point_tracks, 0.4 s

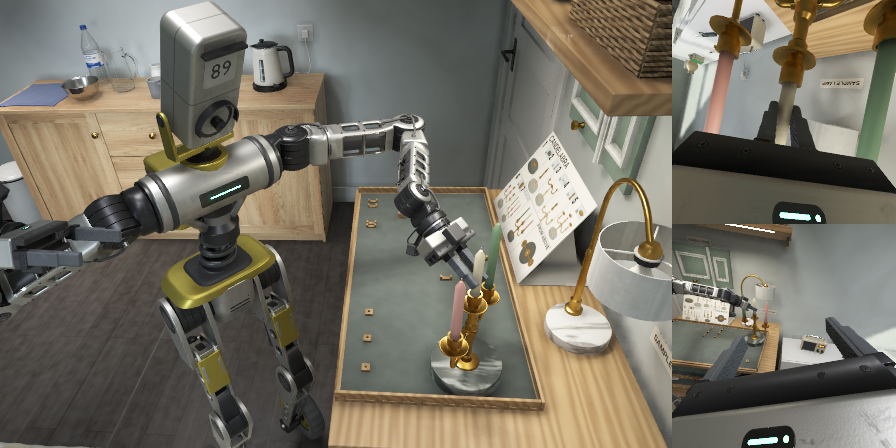R -374 35 785, 100 5 -5, -6 26 -97, 110. L 281 110 1010, 57 77 -28, 77 -40 49, 18. Base. Camera 983, -6 -81 -58
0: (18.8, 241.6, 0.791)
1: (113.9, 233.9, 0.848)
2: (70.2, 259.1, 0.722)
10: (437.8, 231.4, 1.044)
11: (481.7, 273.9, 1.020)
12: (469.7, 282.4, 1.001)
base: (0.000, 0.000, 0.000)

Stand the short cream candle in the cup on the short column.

10: (437.7, 231.1, 1.044)
11: (483.6, 272.0, 1.024)
12: (467.1, 283.7, 0.998)
